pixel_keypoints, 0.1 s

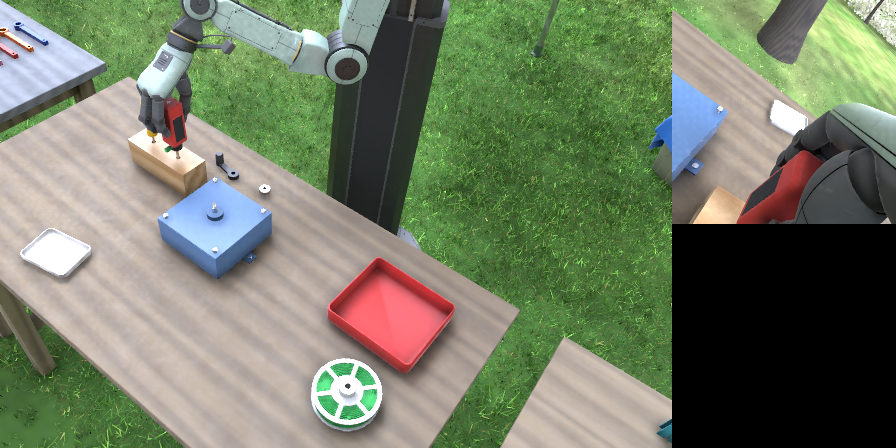R -364 -225 1314, -8 68 72, -61 54 -57, 35, tips 18 28 148, 31 83 150, 7 83 150, -14 52 68. Camera 1021, 7 -67 -74

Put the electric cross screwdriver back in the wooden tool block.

R329280502344344499330356505t500504499i500498499m500498500r500500500
